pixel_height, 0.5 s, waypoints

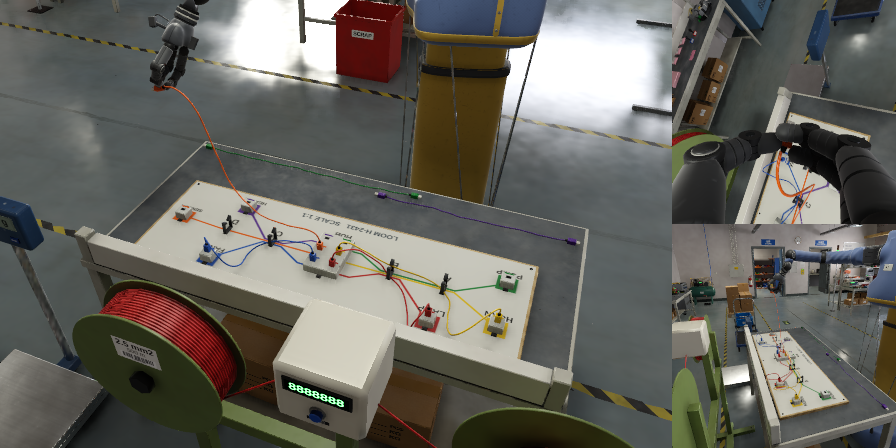R -468 729 1433, -44 82 -37, 8 45 89, 0, tips 0 -14 161, 15 0 157, -15 16 162. Base. Camera 1184, 0 64 76, 100 0 0

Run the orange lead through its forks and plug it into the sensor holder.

R150077503498494502500t500508496i500500500m500483490 B500500500
